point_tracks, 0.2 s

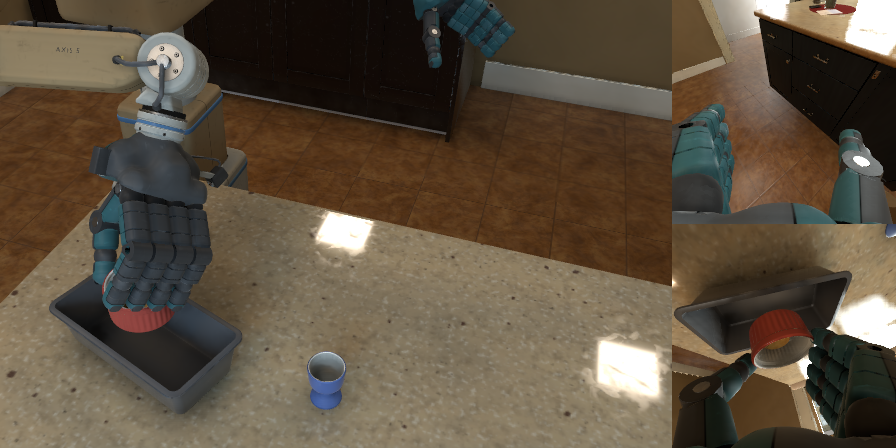R -259 67 828, -24 97 8, 73 23 -64, 73, tips 0 -52 180, 43 47 184, 14 47 184, -14 47 184, -43 47 184. L 296 -401 1513, 46 87 -17, -84 35 -42, 156, tips 0 97 180, 43 -93 183, 14 -93 183, -14 -93 183, -43 -93 183. Camera 741, 2 -76 -64
0: (147.3, 183.1, 0.818)
1: (107.5, 266.7, 0.857)
2: (146.9, 288.1, 0.798)
3: (0.000, -0.052, 0.180)
4: (0.043, 0.047, 0.184)
5: (0.014, 0.047, 0.184)
6: (-0.014, 0.047, 0.184)
7: (-0.043, 0.047, 0.184)
10: (439.7, 3.0, 1.533)
11: (435.2, 55.8, 1.476)
12: (493.8, 37.0, 1.550)
13: (0.000, 0.097, 0.180)
14: (0.043, -0.093, 0.183)
15: (0.014, -0.093, 0.183)
16: (-0.014, -0.093, 0.183)
17: (-0.043, -0.093, 0.183)

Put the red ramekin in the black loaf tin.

0: (147.5, 182.6, 0.817)
1: (110.7, 267.8, 0.852)
2: (143.8, 285.8, 0.802)
3: (0.000, -0.039, 0.178)
4: (0.043, 0.040, 0.183)
5: (0.014, 0.040, 0.183)
6: (-0.014, 0.041, 0.183)
7: (-0.043, 0.041, 0.183)
